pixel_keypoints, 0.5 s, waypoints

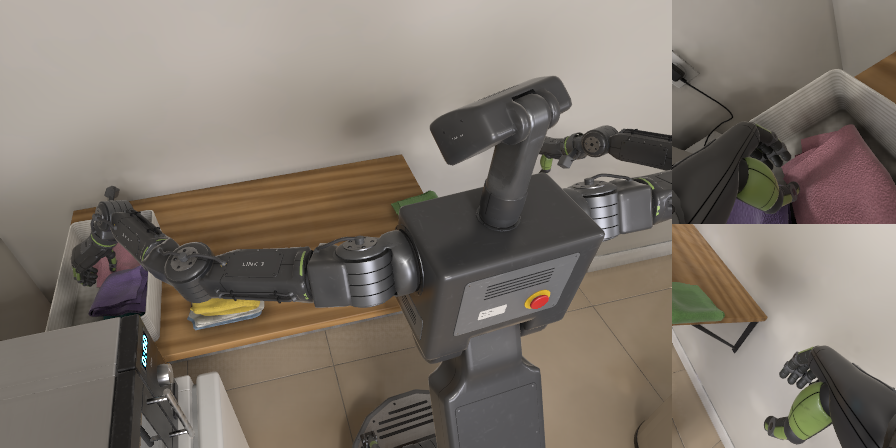R 523 -146 1342, -12 57 81, -65 -66 37, 53, tips 15 13 125, 21 81 125, 4 80 125, -12 81 122, -28 83 110. L -577 113 1207, 3 61 79, 97 -22 13, 29, tips 15 -25 124, 21 -69 125, 4 -69 125, -12 -70 122, -28 -71 109. Base. Camera 1863, -3 -71 -71

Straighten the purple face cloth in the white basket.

R708374500697431501678409499t500500500m500500500r499499501l500500500 L250531513282570510260578509t500501499i500500501m500500501r500499500l500500500 B500499500
